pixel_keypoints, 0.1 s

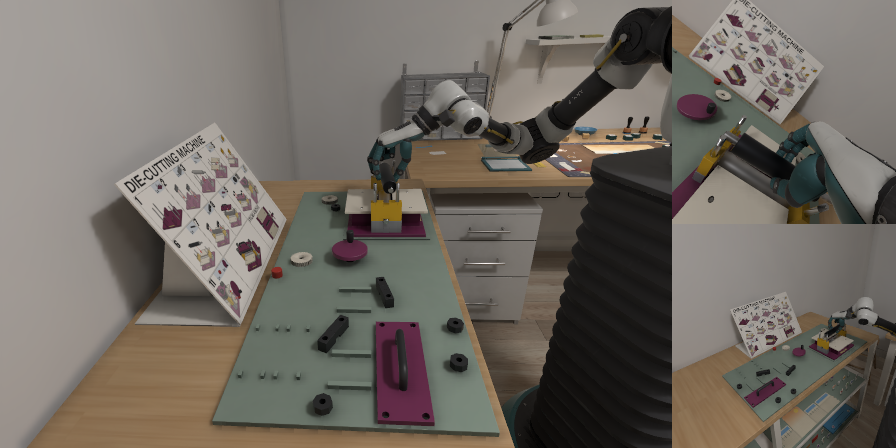R 123 -120 980, -17 90 41, -99 -17 -3, 25, tips 14 24 124, 24 64 125, 5 65 125, -10 43 56, -22 41 51. Base. Camera 455, -4 -90 -44

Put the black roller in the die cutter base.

R560354501555428501543424501t506539483i497479492m500483491r500499500l501500500 B500500500
